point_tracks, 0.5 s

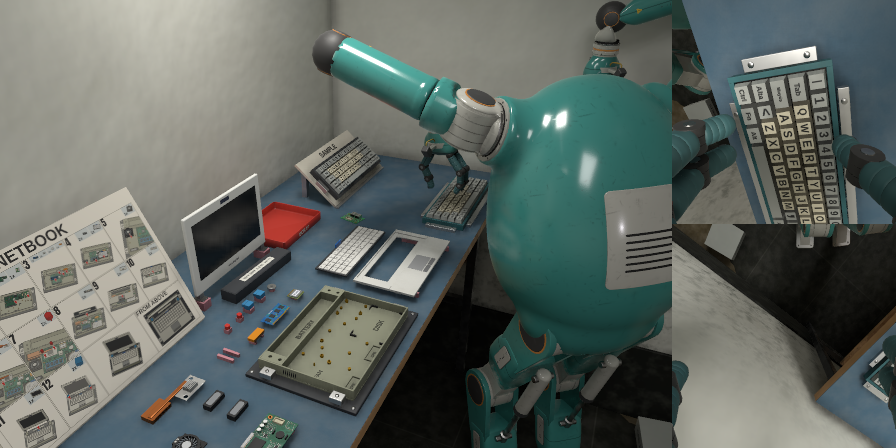R 660 -284 1483, 2 89 46, -97 13 -21, 126, tips 0 -75 146, 12 74 147, -12 74 147. L 280 -101 1489, 16 89 42, -75 -16 64, 65, tips 0 42 146, 12 -40 146, -12 -40 147. Base. Camera 710, -2 -89 -46
0: (601.7, 64.8, 1.427)
1: (617.0, 109.7, 1.498)
2: (567.2, 114.7, 1.467)
3: (0.000, -0.075, 0.146)
4: (0.012, 0.074, 0.147)
5: (-0.012, 0.074, 0.147)
10: (439.6, 139.3, 1.439)
11: (429.6, 181.8, 1.516)
12: (458.3, 185.7, 1.462)
13: (0.000, 0.042, 0.146)
14: (0.012, -0.040, 0.146)
15: (-0.012, -0.040, 0.147)
base: (0.000, 0.000, 0.000)

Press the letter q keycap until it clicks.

0: (601.5, 65.0, 1.427)
1: (616.9, 109.9, 1.498)
2: (567.1, 114.9, 1.467)
10: (428.8, 114.3, 1.407)
11: (412.4, 156.9, 1.487)
12: (441.4, 164.2, 1.437)
14: (0.012, -0.041, 0.146)
15: (-0.012, -0.041, 0.147)
